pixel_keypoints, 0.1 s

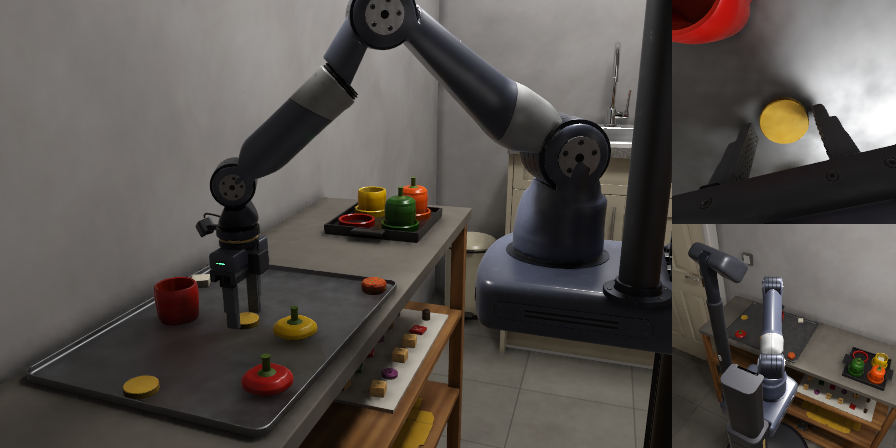R -153 150 1070, 3 96 28, 39 -27 88, 58. Base. Camera 461, -3 -96 -28

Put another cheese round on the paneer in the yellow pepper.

R403531500396646502419620498 B500500500
